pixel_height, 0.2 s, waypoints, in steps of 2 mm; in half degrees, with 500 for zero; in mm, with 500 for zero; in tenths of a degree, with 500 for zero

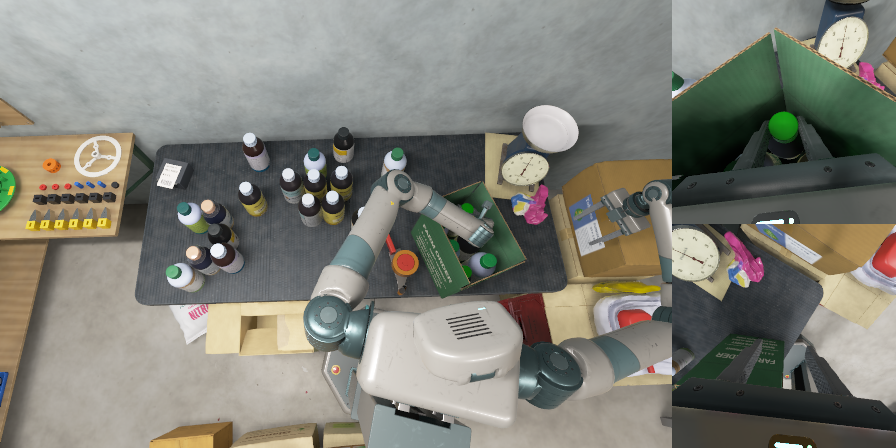R 798 1123 363, -16 98 -6, 35 0 -94, 80. L 481 1300 500, 17 77 61, 96 0 -27, 49. Base. Camera 2279, -2 95 32, 100 2 0

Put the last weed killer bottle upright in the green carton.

R586229578 L463212479499500501490 B500500500
